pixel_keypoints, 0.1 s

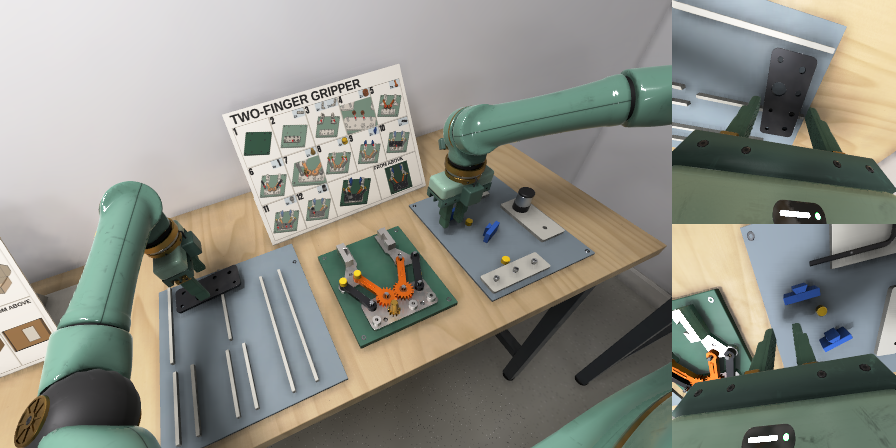R 243 -11 678, 9 68 73, 92 -34 20, 24. L -273 112 645, 20 65 74, -39 -64 67, 64. Base. Camera 556, -10 -69 -72

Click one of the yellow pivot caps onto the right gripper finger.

R642415533622487529638477528 B500500500
